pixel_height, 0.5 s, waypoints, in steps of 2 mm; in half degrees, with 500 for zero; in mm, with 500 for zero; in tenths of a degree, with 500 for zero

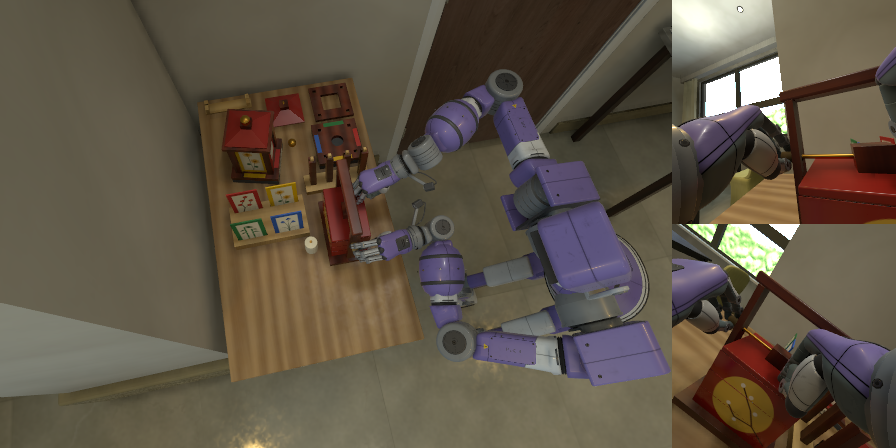R 98 1073 463, -34 93 -13, -88 -37 -31, 0, tips 21 44 80, 16 55 126, 6 44 75, -10 40 66. L 86 1065 322, -85 52 -2, 44 73 53, 4, tips 11 -38 123, 23 -60 127, 4 -55 125, -12 -50 122. Base. Camera 1997, 2 94 34, 100 -3 0

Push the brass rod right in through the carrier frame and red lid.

R356196465502501498500t501500500i501493498m500500499r500500500 L357248466499502500496t504482493i498516494m501506497r500500500 B500500500
